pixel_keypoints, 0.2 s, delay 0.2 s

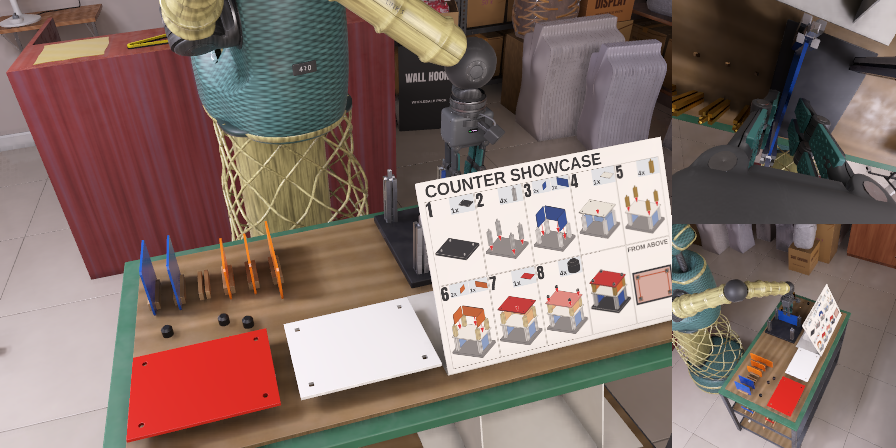R 247 -85 1099, 7 82 57, -97 20 -16, 24. Camera 1491, -8 -83 -56

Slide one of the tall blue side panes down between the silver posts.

R600341481608424483587430483
